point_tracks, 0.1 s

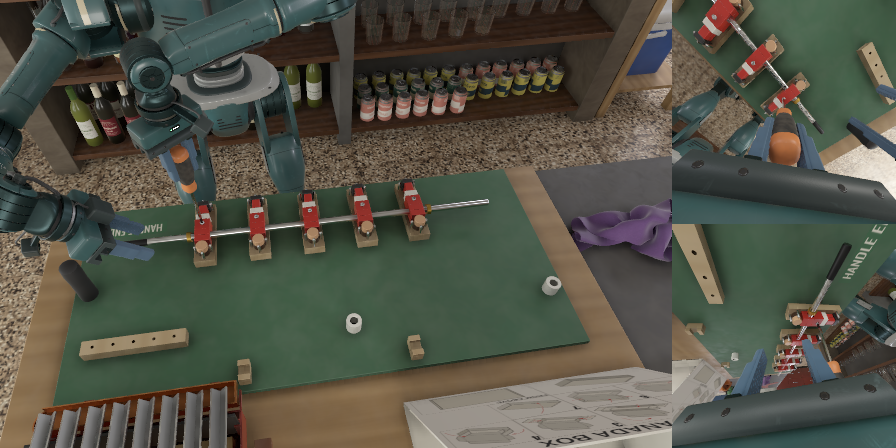R -330 28 819, 53 26 80, -48 -69 54, 50. L -271 -99 861, 0 61 79, -70 57 -44, 29. Base. Camera 1655, 0 -62 -79
0: (69.6, 221.0, 0.723)
1: (144.5, 254.8, 0.800)
2: (133.5, 225.5, 0.838)
10: (162.6, 113.4, 0.766)
11: (170.1, 174.4, 0.850)
12: (193.2, 160.1, 0.871)
base: (0.000, 0.000, 0.000)

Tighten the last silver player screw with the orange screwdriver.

0: (69.7, 220.9, 0.723)
1: (144.6, 254.8, 0.800)
2: (133.5, 225.5, 0.838)
10: (162.5, 114.5, 0.769)
11: (176.0, 169.7, 0.861)
12: (187.2, 166.4, 0.866)
